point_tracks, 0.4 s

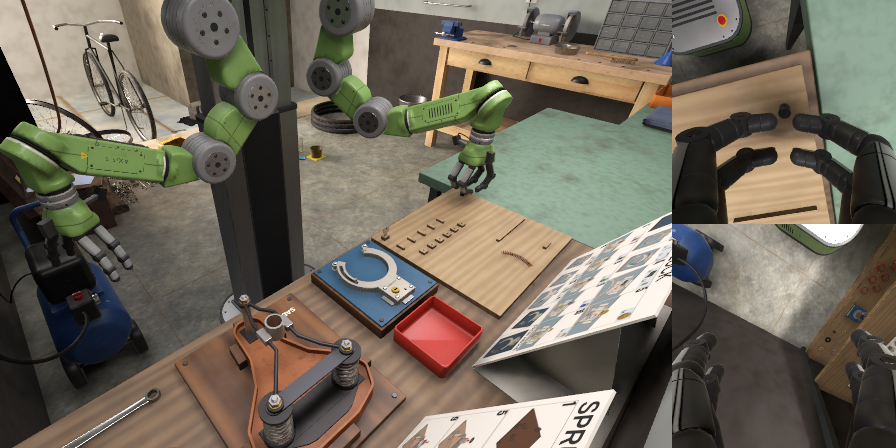R -507 81 774, -1 81 58, 96 17 -22, 126, tips 18 -74 147, 18 74 147, -18 74 147, -18 -74 147. L 372 -94 1051, -1 81 58, 88 -26 39, 12, tips 19 14 130, 18 -14 131, -18 -13 131, -18 14 130. Base. Camera 1365, 1 -82 -58
0: (66.7, 214.0, 0.704)
1: (62.2, 255.1, 0.790)
2: (119.5, 269.0, 0.758)
3: (0.018, -0.074, 0.147)
4: (0.018, 0.074, 0.147)
5: (-0.018, 0.074, 0.147)
6: (-0.018, -0.074, 0.147)
10: (477.2, 150.2, 0.981)
11: (471.5, 188.3, 1.057)
12: (462.9, 191.0, 1.045)
13: (0.019, 0.014, 0.130)
14: (0.018, -0.014, 0.131)
15: (-0.018, -0.013, 0.131)
16: (-0.018, 0.014, 0.130)
base: (0.000, 0.000, 0.000)

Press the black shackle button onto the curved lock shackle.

0: (66.6, 214.1, 0.704)
1: (62.1, 255.2, 0.790)
2: (119.5, 269.0, 0.758)
10: (476.5, 153.4, 0.987)
11: (471.7, 191.1, 1.063)
12: (461.8, 194.2, 1.049)
13: (0.019, 0.016, 0.130)
14: (0.018, -0.017, 0.131)
15: (-0.018, -0.016, 0.131)
16: (-0.018, 0.016, 0.130)
